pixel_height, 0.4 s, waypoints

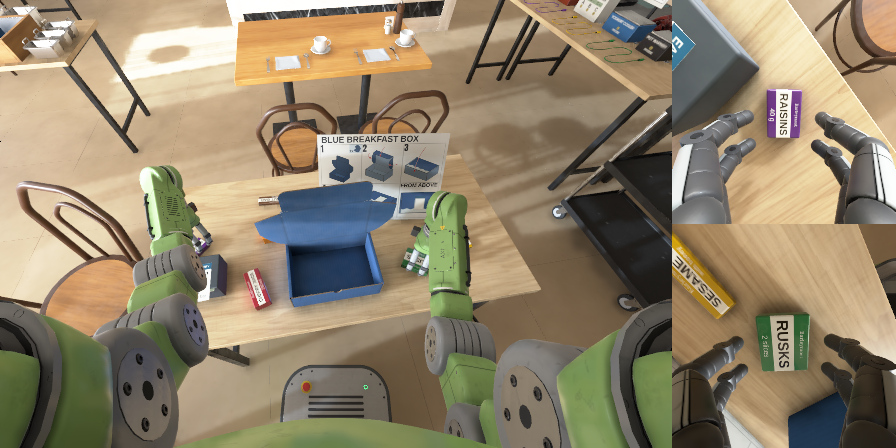R 265 768 377, 0 100 0, -43 0 -90, 90, tips 18 -53 147, 18 53 147, -18 53 147, -18 -53 147. L -463 768 435, -7 99 -11, -84 0 54, 68, tips 18 42 147, 18 -42 147, -18 -42 147, -18 42 147. Base. Head 0 57. Camera 820, 0 84 54, 100 0 0

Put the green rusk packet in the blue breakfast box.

R417258029500498500501t500499500i500500500m500500500r500500500 L194239052t500500500i500500500m500500500r500500500 B500500500 E500500
